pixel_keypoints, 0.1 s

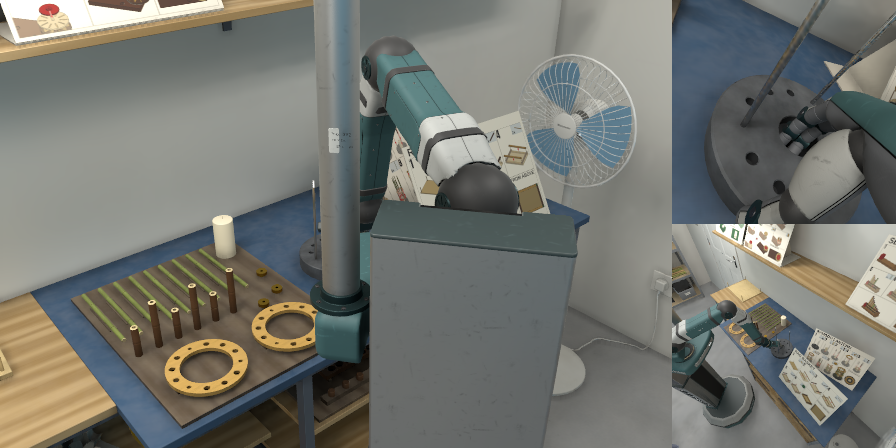R 5 90 1658, -14 88 45, -11 -46 88, 64, tips 21 3 125, 23 84 125, 7 79 124. Base. Camera 1764, -2 -88 -48

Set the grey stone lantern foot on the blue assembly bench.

R508489500502566504499544497t498509500i500496500m500497500 B500500500
